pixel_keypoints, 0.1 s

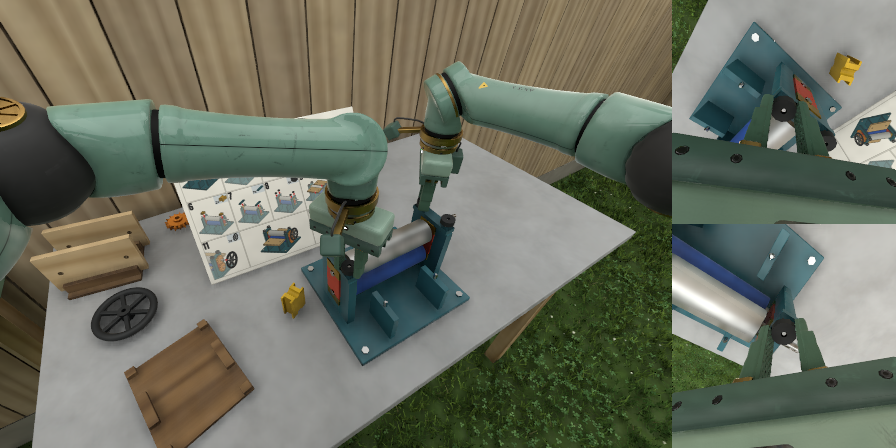R 178 -49 623, 0 73 69, 21 -67 71, 25. L 21 67 500, 1 73 68, -86 -34 37, 25. Base. Head -6 43. Camera 562, 0 -73 -68

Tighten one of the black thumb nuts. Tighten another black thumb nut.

R600384500584467517589459484 L515477501509555496515566505 B500500500
